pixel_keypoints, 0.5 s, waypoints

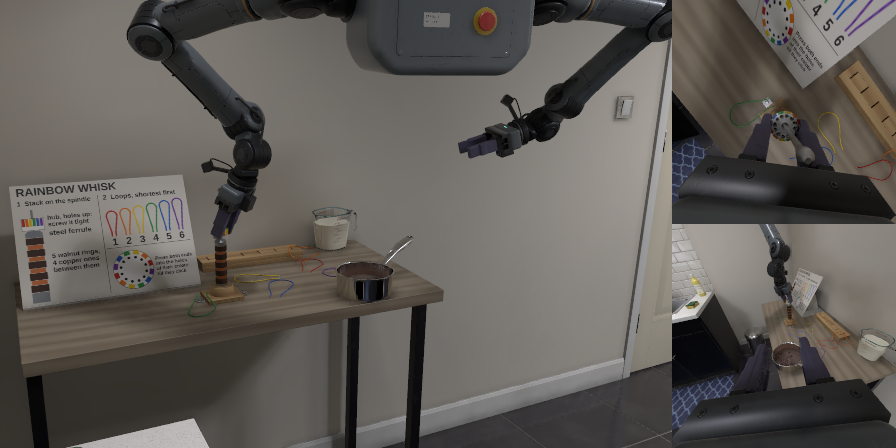R 331 -187 1677, -94 32 -14, -25 -32 91, 43. L -274 14 1610, -39 84 38, 36 -24 90, 35. Base. Camera 617, 2 -96 -26

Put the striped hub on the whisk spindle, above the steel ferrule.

R673366500 L390448481389508485381509511 B500500500
